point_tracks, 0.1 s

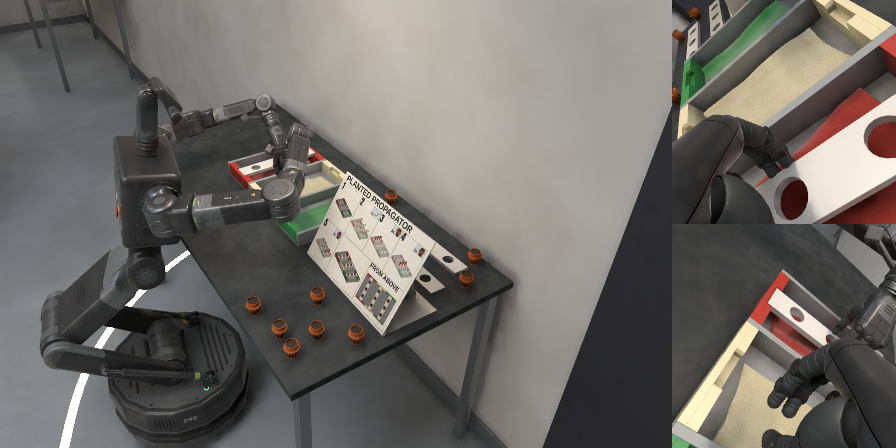R -181 -165 1954, 0 81 59, -54 -50 68, 16, tips 15 31 124, 24 62 125, 6 62 125, -10 40 66, -21 39 60. L -228 -250 2218, -1 81 59, -55 -49 68, 48, tips 15 -14 124, 24 -77 126, 6 -77 125, -10 -43 56, -22 -41 51. Base. Camera 1157, 1 -81 -59
0: (280.7, 144.4, 1.883)
1: (285.2, 177.7, 1.941)
2: (280.2, 173.1, 1.966)
3: (0.015, 0.031, 0.124)
4: (0.024, 0.062, 0.125)
5: (0.006, 0.062, 0.125)
6: (-0.010, 0.040, 0.066)
7: (-0.021, 0.039, 0.060)
10: (275.2, 131.5, 2.147)
11: (272.8, 155.6, 2.241)
12: (281.1, 162.8, 2.195)
13: (0.015, -0.014, 0.124)
14: (0.024, -0.077, 0.126)
15: (0.006, -0.077, 0.125)
16: (-0.010, -0.043, 0.056)
17: (-0.022, -0.041, 0.051)
base: (0.000, 0.000, 0.000)

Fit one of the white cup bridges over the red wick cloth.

0: (280.7, 144.4, 1.883)
1: (285.2, 177.7, 1.941)
2: (280.1, 173.0, 1.966)
3: (0.015, 0.031, 0.125)
5: (0.006, 0.063, 0.125)
10: (275.2, 132.0, 2.148)
11: (273.7, 156.9, 2.236)
12: (280.2, 162.5, 2.200)
13: (0.019, -0.051, 0.114)
14: (0.022, -0.057, 0.122)
15: (0.005, -0.058, 0.119)
17: (-0.021, -0.041, 0.051)
